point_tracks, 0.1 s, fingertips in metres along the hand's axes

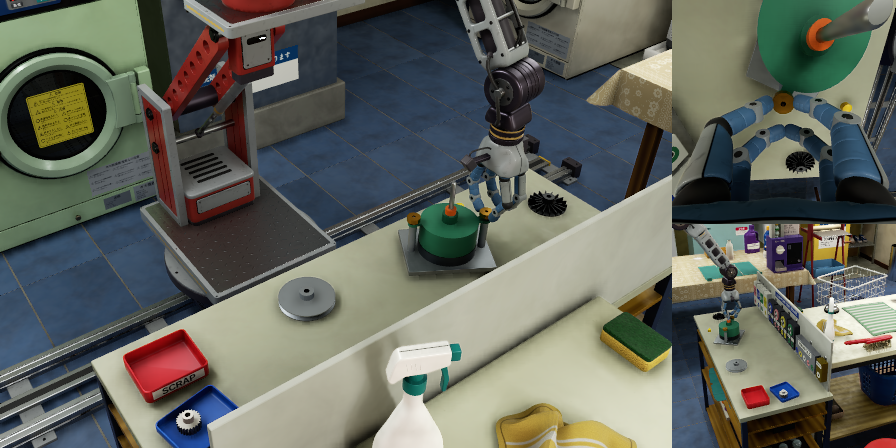R 295 -32 1369, 0 79 61, -53 -52 67, 19, tips 18 -18 146, 18 17 146, -18 6 143, -18 -5 142. Base. Camera 911, 0 -79 -61
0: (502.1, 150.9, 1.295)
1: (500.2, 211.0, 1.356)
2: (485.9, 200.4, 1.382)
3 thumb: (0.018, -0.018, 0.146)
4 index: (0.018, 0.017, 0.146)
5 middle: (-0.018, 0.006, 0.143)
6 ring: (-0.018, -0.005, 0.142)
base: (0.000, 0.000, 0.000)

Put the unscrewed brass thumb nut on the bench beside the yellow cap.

0: (502.3, 149.9, 1.294)
1: (497.5, 208.0, 1.360)
2: (488.8, 201.5, 1.376)
3 thumb: (0.018, -0.001, 0.139)
4 index: (0.018, -0.008, 0.135)
5 middle: (-0.018, -0.007, 0.137)
6 ring: (-0.018, 0.008, 0.136)
